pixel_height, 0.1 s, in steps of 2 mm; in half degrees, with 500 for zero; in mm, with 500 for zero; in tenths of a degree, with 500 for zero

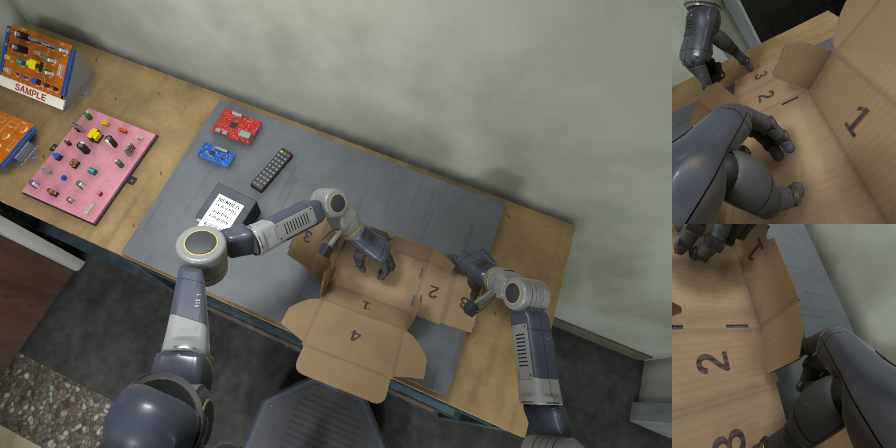R 318 1050 287, 0 100 0, -45 0 89, 72, tips 16 -12 123, 15 106 124, 6 44 74, -10 40 66, -21 39 60. L 94 1057 303, 3 96 -28, -94 12 31, 31, tips 15 -24 124, 24 -70 126, 6 -69 125, -10 -40 66, -21 -39 60. Base. Camera 1949, 0 93 38, 100 0 0

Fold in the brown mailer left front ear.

R459282455500487500499t500500500i500500500m500500500r500500501l500500500 L370271441500500499505t491505500i500500499m500500500r500500500l500500499
